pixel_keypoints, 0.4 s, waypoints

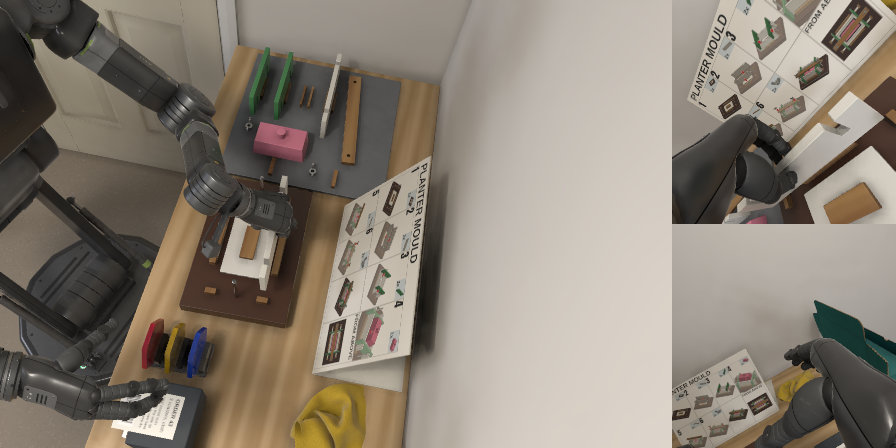R -277 182 748, 60 -25 76, 68 66 -32, 96, tips 15 -12 123, 21 106 124, 4 106 125, -13 107 122, -28 104 102. L -129 8 1141, -4 18 98, -98 -18 -1, 8, tips 15 -34 124, 24 -57 125, 6 -57 125, -10 -43 56, -22 -41 51. Base. Camera 1151, 10 -48 -87

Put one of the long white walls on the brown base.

R213759501276651501324741501 L434497521434511519443514519t500491497i499504498m500504498r500500500l501501501 B500500500
